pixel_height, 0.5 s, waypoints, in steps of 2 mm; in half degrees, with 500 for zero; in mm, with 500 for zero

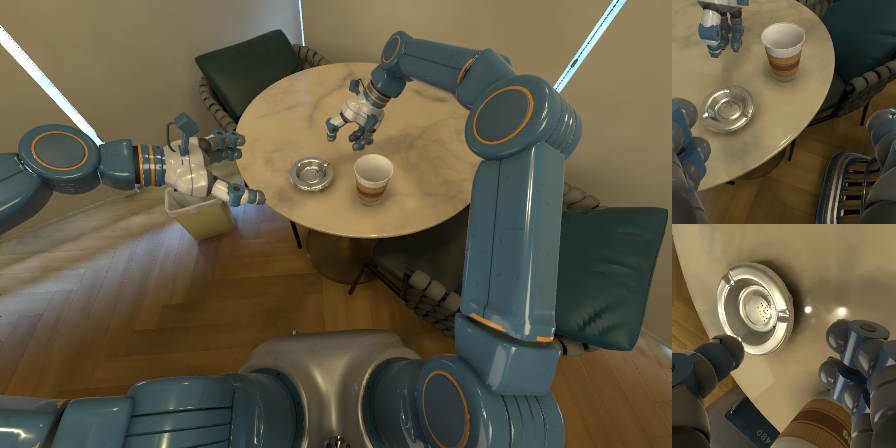R 24 469 561, -51 86 -4, 81 49 32, 50, tips 0 -37 116, 15 35 117, -15 35 117. L -162 351 335, 80 47 38, 43 0 -90, 106, tips 0 65 116, 15 -63 117, -15 -63 118. Camera 1331, 0 84 54, 100 0 0

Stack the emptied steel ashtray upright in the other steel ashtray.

R348128442500500500501t500500501i500499500m500500500 L241169490500500500499t500500500i500500500m500500500
